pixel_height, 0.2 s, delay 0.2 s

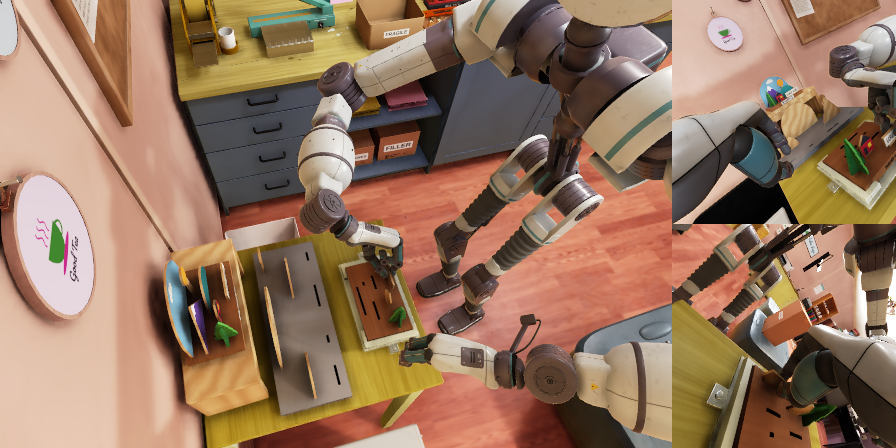R 147 989 482, 26 86 -43, 97 -24 10, 0, tips 21 47 153, 25 67 154, 9 55 79. L 180 892 239, -45 88 15, 88 46 -9, 13, tips 21 -41 153, 30 -74 155, 6 -75 154. Base. Camera 1039, 1 85 53, 100 -1 0

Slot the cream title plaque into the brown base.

R387271042499500500500t501510497i502490497m500500500 L416355146500500500501t500500500i500500500m500501500 B500500500
